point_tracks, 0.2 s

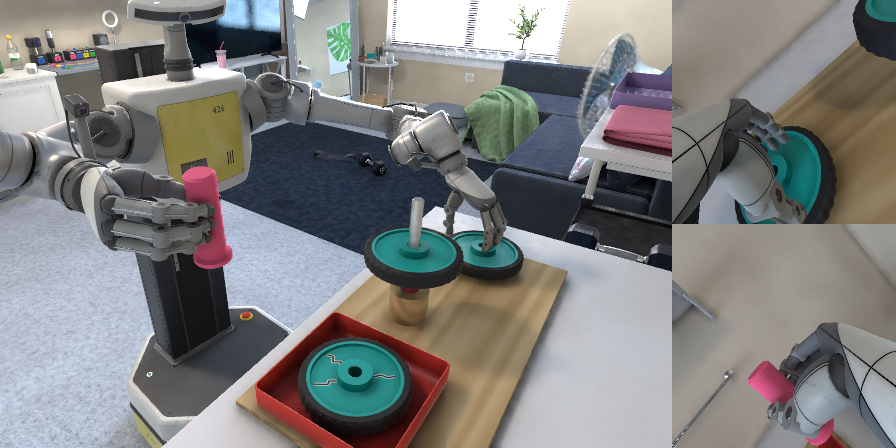R -143 -19 500, 99 6 12, 7 48 -88, 26, tips 15 29 133, 23 71 135, 6 70 134, -11 70 131. L 282 28 992, 1 88 47, -73 -31 60, 76, tips 11 -5 134, 25 -97 136, 7 -97 136, -11 -97 132. Base. Camera 580, 0 -88 -48
0: (85.3, 198.2, 0.486)
1: (206.0, 196.7, 0.520)
2: (198.3, 215.6, 0.480)
3: (0.015, 0.029, 0.133)
4: (0.023, 0.071, 0.135)
5: (0.006, 0.070, 0.134)
6: (-0.011, 0.070, 0.131)
10: (474.0, 184.6, 0.936)
11: (447.0, 229.1, 1.021)
12: (487.4, 243.9, 0.963)
13: (0.011, -0.005, 0.134)
14: (0.025, -0.097, 0.136)
15: (0.007, -0.097, 0.136)
16: (-0.011, -0.097, 0.132)
base: (0.000, 0.000, 0.000)

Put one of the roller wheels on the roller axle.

0: (85.6, 197.9, 0.486)
1: (205.0, 199.4, 0.513)
2: (199.9, 212.0, 0.486)
3: (0.014, 0.080, 0.106)
4: (0.022, 0.040, 0.122)
5: (0.006, 0.055, 0.128)
6: (-0.011, 0.064, 0.129)
10: (485.4, 184.0, 0.940)
11: (457.6, 228.4, 1.025)
12: (498.5, 242.9, 0.967)
16: (-0.011, -0.096, 0.132)
